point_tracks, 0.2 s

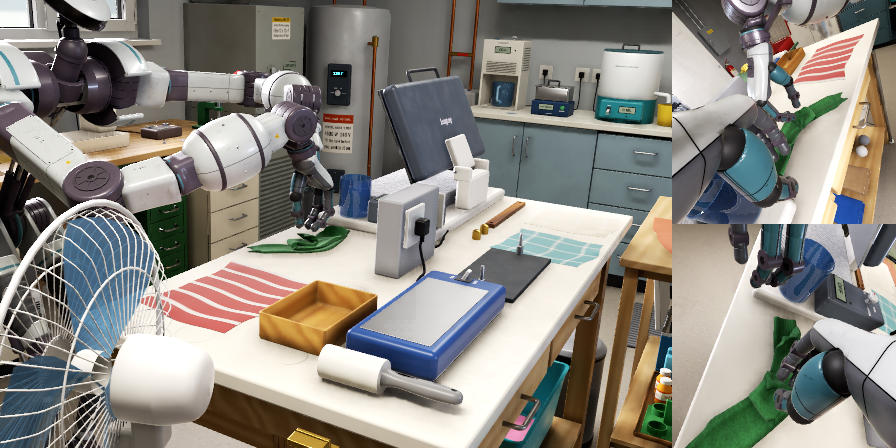R -76 -5 1692, -22 97 10, 71 9 70, 13, tips 23 48 150, 30 82 153, 6 81 153. L -78 -101 1860, 0 99 15, -27 -14 95, 34, tips 21 -31 154, 30 -86 155, 6 -86 154. Base. Camera 1417, 4 -96 -28
0: (314.0, 171.3, 1.681)
1: (298.0, 220.2, 1.681)
2: (308.1, 221.4, 1.704)
3: (0.023, 0.048, 0.150)
4: (0.030, 0.082, 0.153)
5: (0.006, 0.081, 0.153)
10: (304.8, 137.8, 1.842)
11: (302.6, 183.2, 1.886)
12: (307.3, 185.1, 1.834)
13: (0.021, -0.031, 0.154)
14: (0.030, -0.086, 0.155)
15: (0.006, -0.086, 0.154)
base: (0.000, 0.000, 0.000)

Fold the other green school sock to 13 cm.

0: (302.1, 170.7, 1.659)
1: (285.9, 220.4, 1.665)
2: (299.9, 221.3, 1.689)
3: (0.022, 0.038, 0.153)
4: (0.030, 0.083, 0.154)
5: (0.006, 0.082, 0.154)
10: (304.7, 137.8, 1.842)
11: (302.6, 183.3, 1.885)
12: (307.3, 185.2, 1.834)
13: (0.021, -0.030, 0.153)
14: (0.030, -0.086, 0.154)
15: (0.006, -0.086, 0.155)
